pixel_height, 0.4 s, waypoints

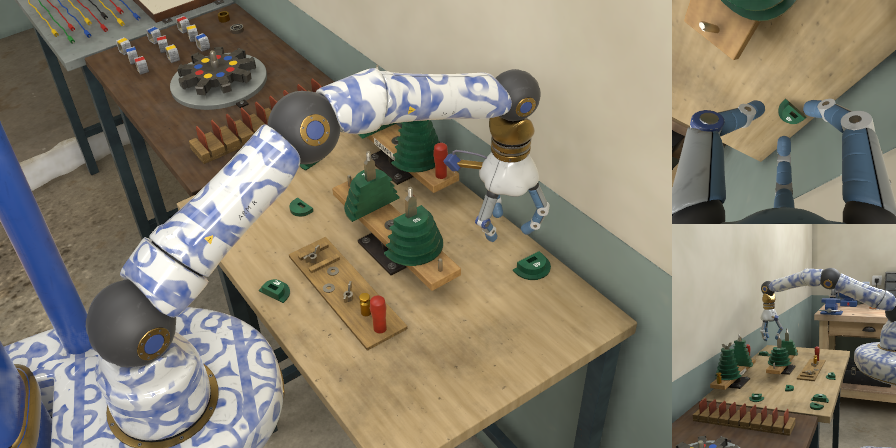R 192 929 1007, -1 100 0, 74 1 68, 51, tips 0 -33 146, 29 17 147, -29 17 146. Base. Camera 1040, -7 67 74, 100 10 0

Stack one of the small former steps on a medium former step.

R534248052501513498501t500501500i500500500m501500500 B500500500
